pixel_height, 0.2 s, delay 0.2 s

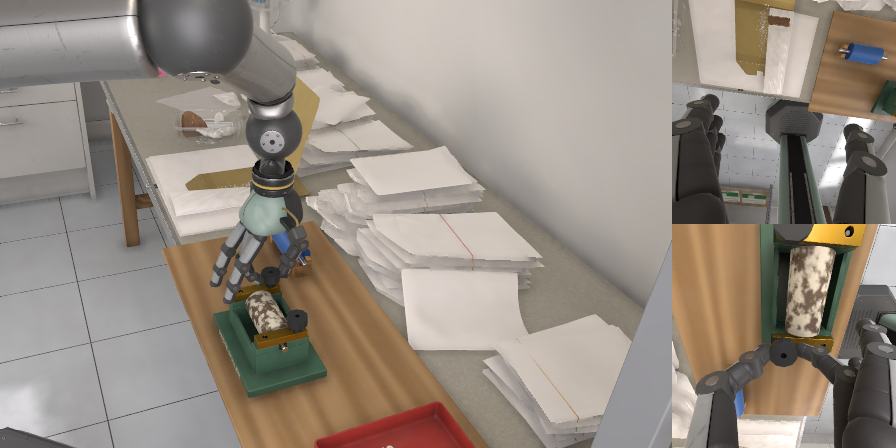R -61 615 837, -1 100 -2, -84 -1 -54, 23, tips 0 -22 145, 23 80 145, 0 19 146, -23 80 145. L -217 406 1176, 0 100 0, 48 0 -88, 126, tips 0 76 145, 23 -74 147, 0 -74 147, -23 -74 147. Base. Camera 726, 3 53 85, 100 -6 0

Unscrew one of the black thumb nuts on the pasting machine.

R269270112501421501499t500499500i500501499m500500500r500501499 L199060320 B500500500
